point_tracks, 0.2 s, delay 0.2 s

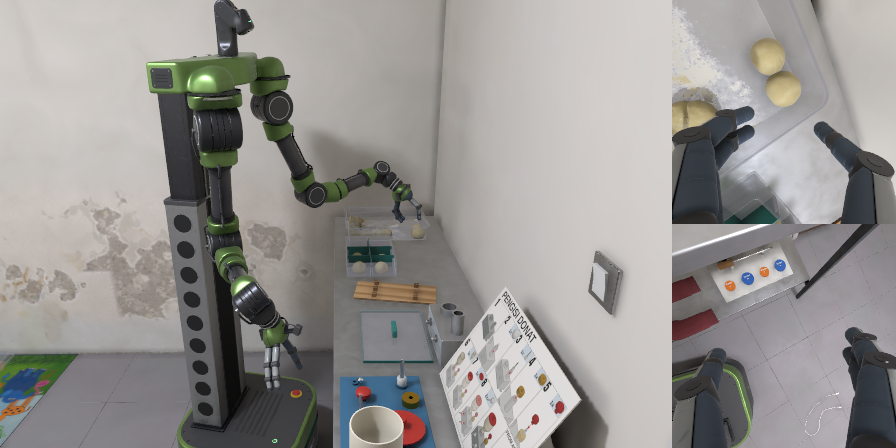R -132 403 1392, 26 97 0, -37 10 -92, 126, tips 0 -75 146, 12 74 147, -12 74 147. L 317 -27 2222, 34 88 33, 78 -7 -62, 66, tips 0 42 146, 12 -40 147, -12 -40 146. Base. Camera 1672, -1 -93 -36
0: (274.1, 329.9, 1.392)
1: (297.7, 363.6, 1.459)
2: (272.5, 383.6, 1.324)
3: (0.000, -0.075, 0.146)
4: (0.012, 0.074, 0.147)
5: (-0.012, 0.074, 0.147)
10: (400.6, 191.4, 2.182)
11: (417.8, 215.8, 2.196)
12: (400.4, 217.4, 2.249)
13: (0.000, 0.042, 0.146)
14: (0.012, -0.040, 0.147)
15: (-0.012, -0.040, 0.146)
base: (0.000, 0.000, 0.000)

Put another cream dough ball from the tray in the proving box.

0: (274.2, 329.9, 1.392)
1: (297.7, 363.6, 1.459)
2: (272.5, 383.6, 1.324)
10: (405.1, 197.6, 2.215)
11: (422.4, 221.4, 2.227)
12: (405.0, 223.2, 2.280)
15: (-0.012, -0.041, 0.147)
